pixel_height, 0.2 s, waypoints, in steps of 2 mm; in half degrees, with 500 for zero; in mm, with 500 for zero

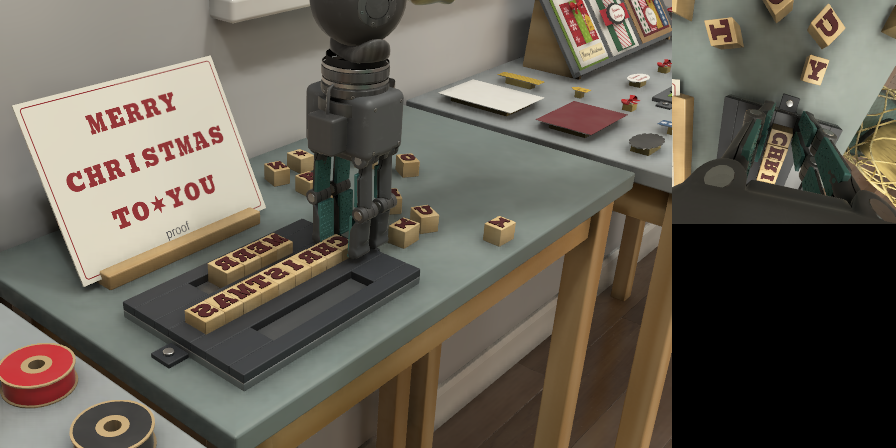R 24 396 779, 0 100 0, 75 0 -66, 34. Camera 1195, 1 45 89, 100 -2 0

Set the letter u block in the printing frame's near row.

R350218404
